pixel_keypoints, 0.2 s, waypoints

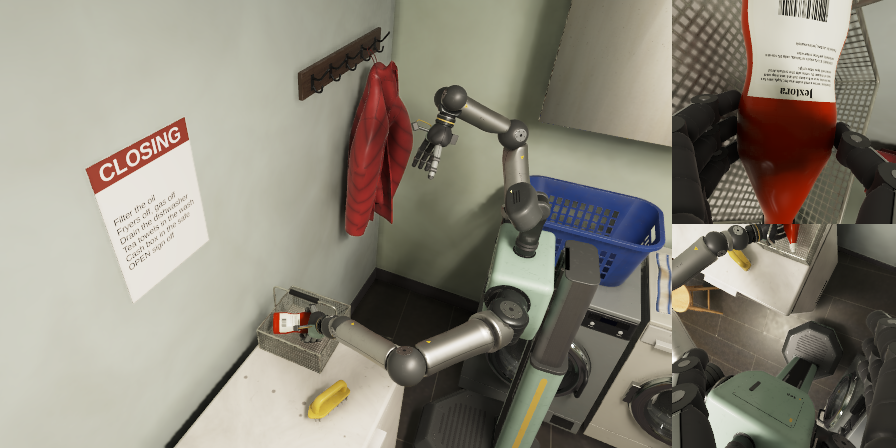R 290 -176 1514, -32 90 29, -4 -32 95, 126, tips 0 -75 145, 23 74 147, 0 74 147, -23 74 147. L -102 363 1721, -39 14 91, -2 -99 15, 72, tips 0 47 145, 23 -41 147, 0 -43 146, -23 -38 146. Camera 2244, 1 -80 -59

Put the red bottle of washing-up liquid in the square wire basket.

R603364500594424500584410500 L484646509472630509474663508t500479498i500512499m500511499r500512498
